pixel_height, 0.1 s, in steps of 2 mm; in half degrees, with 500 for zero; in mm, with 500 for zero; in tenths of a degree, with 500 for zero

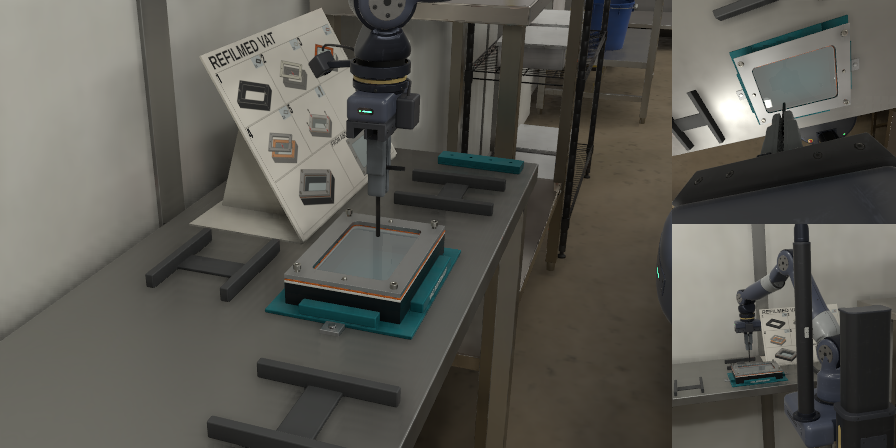R 48 370 958, -1 100 0, 33 1 94, 4. Base. Camera 1382, 0 40 91, 100 1 0

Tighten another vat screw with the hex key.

R373176507501450500496 B500500500
